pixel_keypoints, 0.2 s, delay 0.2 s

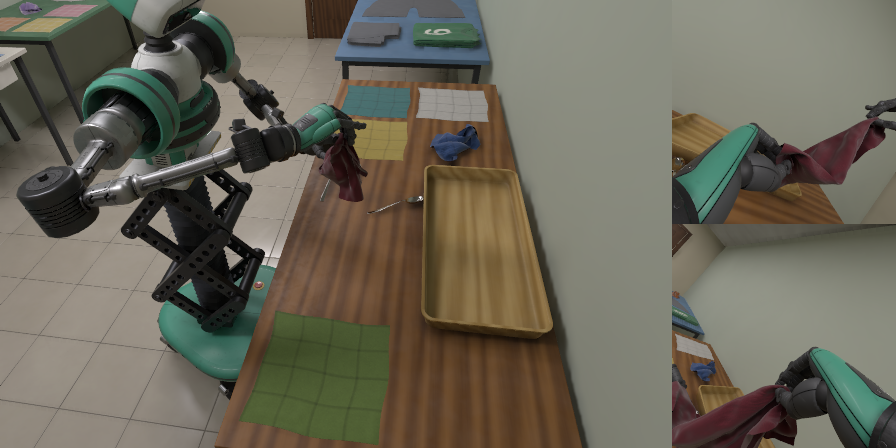R 11 -178 928, 58 22 79, 53 -83 -15, 0, tips 17 46 121, 21 57 126, 4 50 124, -12 49 122, -27 87 110. L -4 -156 1153, 27 74 -62, -91 40 7, 0, tips 17 -51 120, 16 -61 127, 4 -50 124, -13 -49 122, -27 -51 110. Base. Camera 1680, -3 -75 -66

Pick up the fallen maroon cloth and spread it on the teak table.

R463370496499412493504399493t502521489i498481492m500496497r500500500l500502500 L482330477494383493503374489t502481489i503523490m500505497r500500500l500500500
